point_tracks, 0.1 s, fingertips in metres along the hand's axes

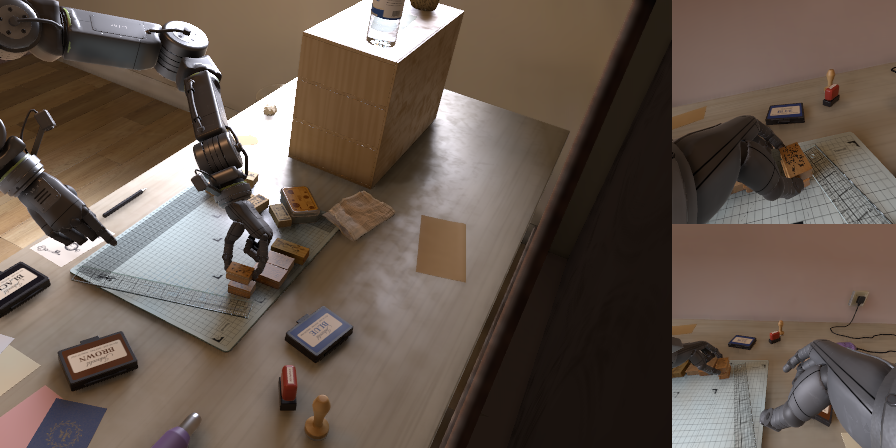R -350 5 947, 33 45 83, 66 52 -54, 37, tips 13 5 105, 12 73 105, 5 36 62, -8 34 55, -18 32 50. L -161 77 1106, -26 96 10, -95 -27 14, 24, tips 13 -14 104, 12 -63 105, 5 -38 53, -9 -35 47, -18 -35 43. Camera 789, 15 -79 -59
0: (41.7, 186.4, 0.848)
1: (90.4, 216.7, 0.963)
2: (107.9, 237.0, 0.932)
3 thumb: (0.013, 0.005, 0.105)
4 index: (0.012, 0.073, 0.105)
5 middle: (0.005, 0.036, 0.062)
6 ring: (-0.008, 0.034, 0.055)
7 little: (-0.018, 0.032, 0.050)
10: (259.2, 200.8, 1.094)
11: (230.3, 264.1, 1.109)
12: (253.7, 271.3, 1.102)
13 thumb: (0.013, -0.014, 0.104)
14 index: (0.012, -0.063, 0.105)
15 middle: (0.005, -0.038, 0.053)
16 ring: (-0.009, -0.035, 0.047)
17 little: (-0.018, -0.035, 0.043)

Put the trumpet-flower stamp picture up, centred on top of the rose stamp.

0: (41.6, 186.4, 0.848)
1: (90.3, 216.7, 0.963)
2: (107.9, 236.9, 0.932)
5 middle: (0.005, 0.037, 0.062)
7 little: (-0.017, 0.033, 0.049)
10: (260.9, 206.0, 1.102)
11: (236.5, 270.1, 1.115)
12: (251.6, 274.7, 1.111)
13 thumb: (0.014, -0.029, 0.101)
14 index: (0.014, -0.048, 0.102)
16 ring: (-0.009, -0.036, 0.047)
